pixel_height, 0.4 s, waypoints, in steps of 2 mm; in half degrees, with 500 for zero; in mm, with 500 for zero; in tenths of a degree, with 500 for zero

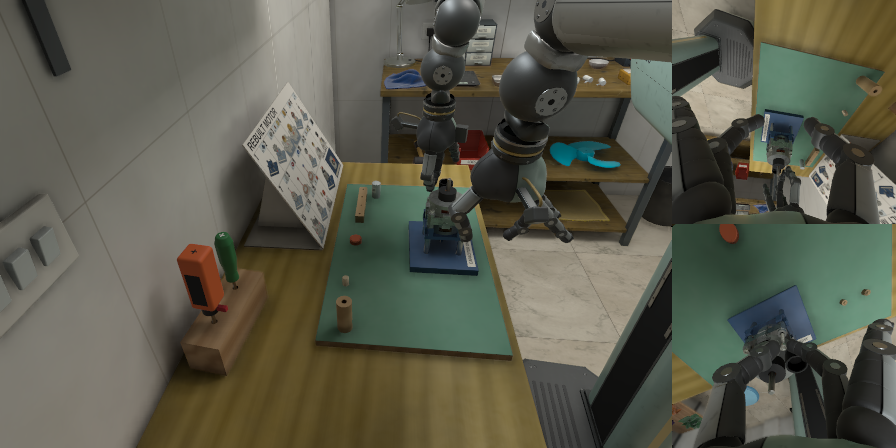R 187 446 776, 3 100 4, 46 -5 89, 6, tips 0 -14 145, 23 96 135, 0 10 147, -23 99 132. L 214 380 503, 0 98 18, -100 0 0, 46, tips 0 33 145, 23 -102 130, 0 -31 146, -23 -102 130. Base. Camera 1459, -2 58 82, 100 4 0

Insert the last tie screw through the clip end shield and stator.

R431181505500500500497t500501500i500504496m500498499r500500500 L488231540500500500501t500501500i500498499m500500500r500498499 B500500500
